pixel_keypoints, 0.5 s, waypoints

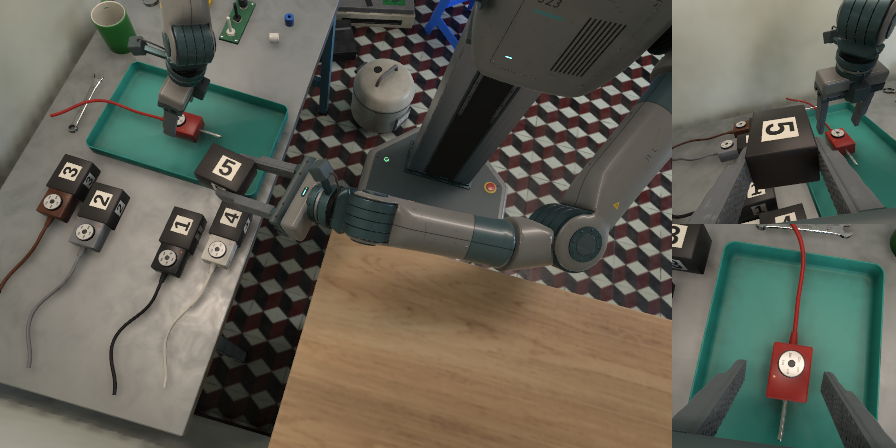R -343 -242 972, -38 24 89, 28 -89 36, 85. L -174 -80 776, -87 -27 41, 42 -84 34, 65. Camera 1737, 7 -35 -93

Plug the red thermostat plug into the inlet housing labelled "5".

R344312574331377568350323565 L456455500410404497389456502
